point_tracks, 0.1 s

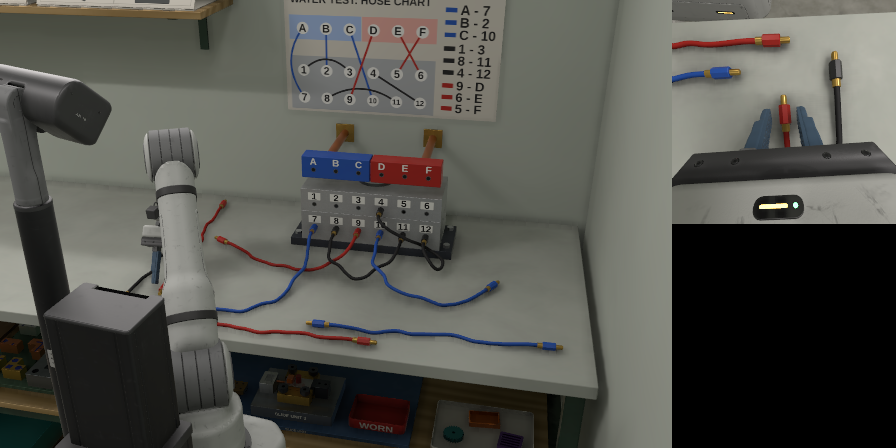R -395 127 1724, -8 99 -11, -99 -6 15, 32. Base. Camera 1739, -1 -90 -44
0: (168.4, 226.5, 1.737)
1: (173.9, 279.2, 1.720)
2: (152.5, 277.6, 1.728)
base: (0.000, 0.000, 0.000)

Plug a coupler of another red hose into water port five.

0: (168.8, 230.8, 1.742)
1: (174.3, 283.3, 1.725)
2: (153.0, 281.7, 1.733)
